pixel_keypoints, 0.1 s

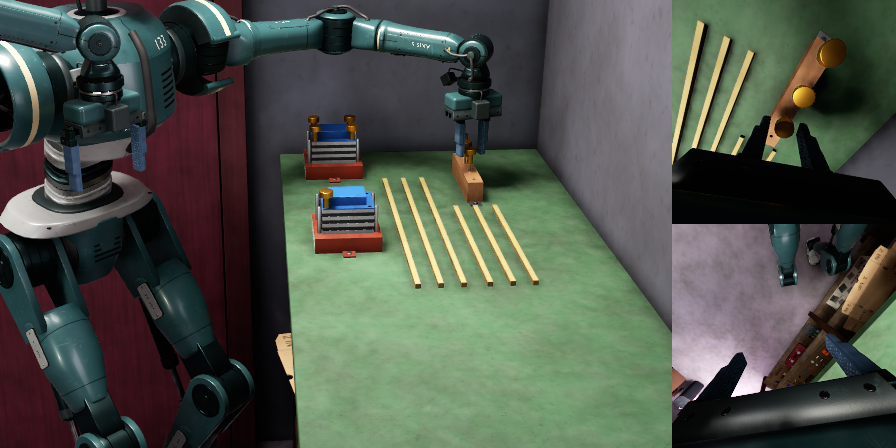R -350 -79 1639, 0 92 39, 65 -30 70, 110. L 282 -156 2229, 0 92 38, 94 -13 31, 37. Base. Camera 1623, 0 -92 -39

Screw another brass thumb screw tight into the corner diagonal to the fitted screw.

R267310500 L636304500639386498626388502 B500500500
